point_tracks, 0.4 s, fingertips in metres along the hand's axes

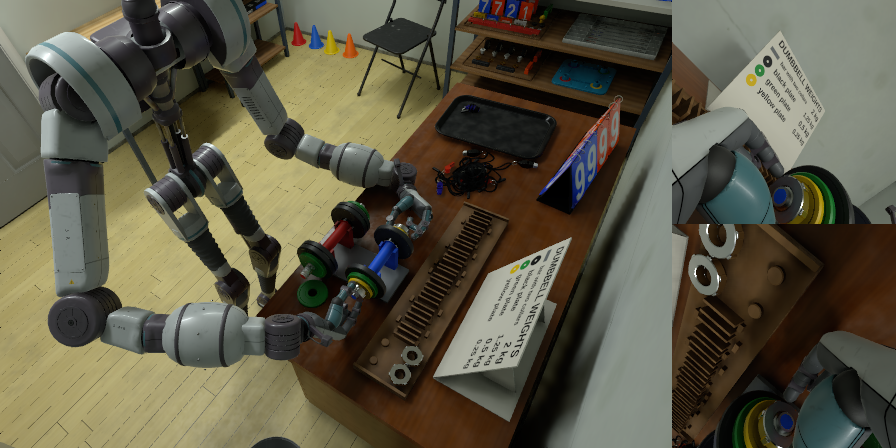R 47 195 1154, 56 -65 51, 23 71 66, 40, tips 21 16 153, 21 99 155, 9 54 93. L 198 18 1289, -55 67 -50, -82 -32 47, 41, tips 21 -16 153, 21 -99 154, 9 -54 90. Base. Camera 1090, -9 -65 -75
0: (327.3, 332.1, 1.093)
1: (350.6, 289.7, 1.135)
2: (355.2, 303.3, 1.174)
3 thumb: (0.021, 0.016, 0.153)
4 index: (0.021, 0.099, 0.155)
5 middle: (0.009, 0.054, 0.093)
10: (420.2, 202.9, 1.349)
11: (392.7, 225.7, 1.303)
12: (411.1, 232.4, 1.275)
13 thumb: (0.021, -0.016, 0.153)
14 index: (0.021, -0.099, 0.154)
15 middle: (0.009, -0.054, 0.090)
base: (0.000, 0.000, 0.000)

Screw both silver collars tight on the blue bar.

0: (326.8, 331.9, 1.094)
1: (349.7, 289.4, 1.135)
2: (355.0, 303.2, 1.174)
3 thumb: (0.022, 0.016, 0.153)
10: (420.2, 203.3, 1.350)
11: (392.8, 225.7, 1.303)
12: (410.9, 233.3, 1.278)
15 middle: (0.009, -0.055, 0.092)
